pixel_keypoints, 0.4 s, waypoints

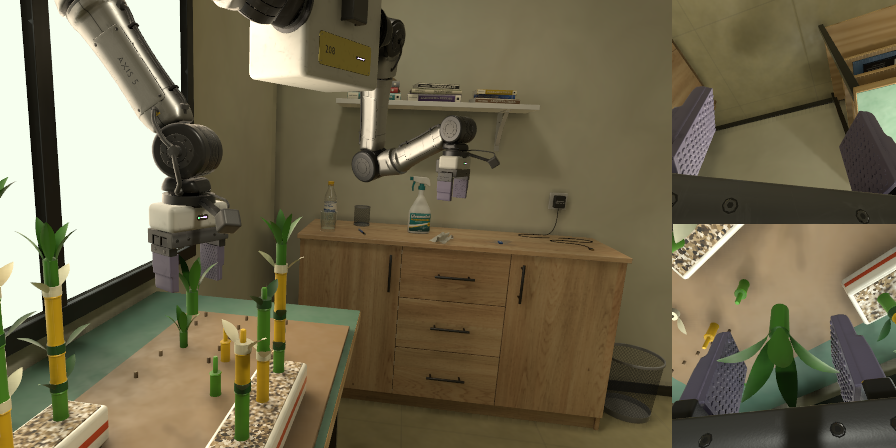R -205 72 647, -5 98 18, -57 12 -81, 64. L 316 -80 1247, -4 98 18, -60 12 -79, 94. Base. Camera 441, 4 -98 -18

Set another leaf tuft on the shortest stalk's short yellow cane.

R386413381408548384360564388 L618388500 B500500500
